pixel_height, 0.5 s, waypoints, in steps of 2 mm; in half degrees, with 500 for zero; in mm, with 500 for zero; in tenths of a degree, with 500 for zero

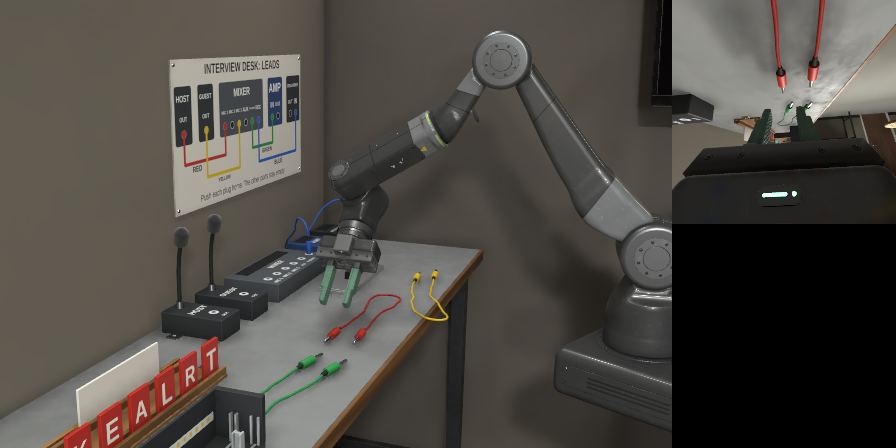R 1 468 1421, -26 71 -66, 93 0 -37, 35. Base. Camera 1342, 0 22 97, 100 0 0

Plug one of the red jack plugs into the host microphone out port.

R334327408 B500500500
